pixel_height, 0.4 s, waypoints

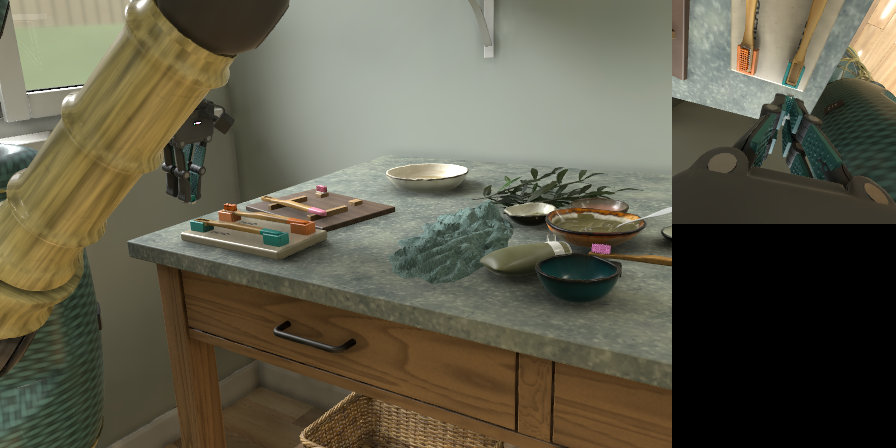R -270 239 1098, -17 98 12, -60 -1 -80, 8. Camera 327, -2 28 96, 100 6 0

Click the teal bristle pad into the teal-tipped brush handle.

R196198071500500500492
